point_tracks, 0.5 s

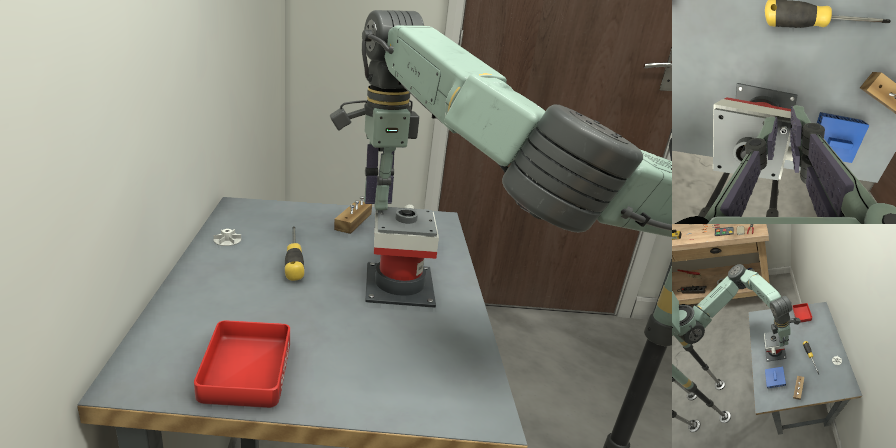R 71 -45 872, -4 90 43, -11 -43 90, 15. Base. Camera 473, 4 -90 -43
0: (385.3, 121.9, 0.821)
1: (381.2, 199.3, 0.856)
2: (377.2, 191.1, 0.887)
base: (0.000, 0.000, 0.000)

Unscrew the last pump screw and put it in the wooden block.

0: (387.1, 121.2, 0.827)
1: (371.7, 195.6, 0.870)
2: (389.6, 192.6, 0.886)
